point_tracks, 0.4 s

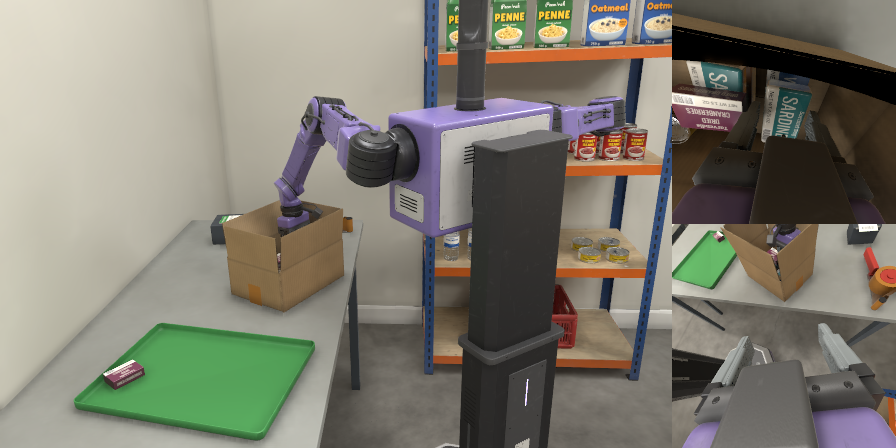R 292 -155 1757, -74 67 6, -23 -33 92, 94. L -119 86 1786, 10 95 31, 61 -30 74, 66. Base. Camera 777, -4 -94 -35
0: (460.9, 145.2, 1.751)
1: (438.5, 176.8, 1.705)
2: (424.2, 167.4, 1.809)
10: (291.8, 214.0, 1.750)
11: (305.4, 246.4, 1.818)
12: (287.1, 255.8, 1.755)
base: (0.000, 0.000, 0.000)

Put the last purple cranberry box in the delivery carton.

0: (461.1, 144.8, 1.749)
1: (439.0, 176.8, 1.705)
2: (424.7, 167.4, 1.809)
10: (288.6, 170.8, 1.700)
11: (302.7, 205.8, 1.769)
12: (283.8, 213.9, 1.705)
